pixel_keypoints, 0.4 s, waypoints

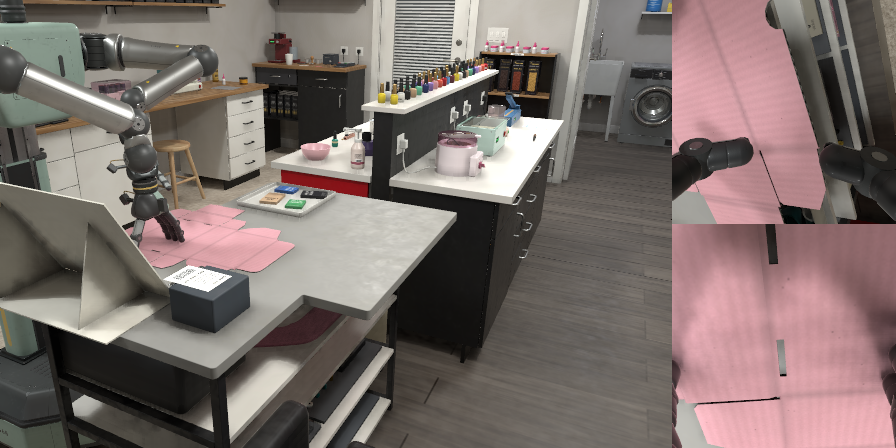R -464 56 1428, 4 94 35, 43 -33 84, 126, tips 0 -77 144, 23 75 146, 0 75 146, -23 74 147. L -545 -67 1644, 30 95 -2, -56 19 81, 37, tips 0 30 128, 23 -103 129, 0 -25 130, -23 -102 129. Base. Camera 588, 1 -93 -36

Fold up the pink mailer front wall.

R312475506300556507338527502t500512504i500493503m500498501r500500500 L303428510314487501320479507t500497501i500501500m500501500r500499500 B500500500
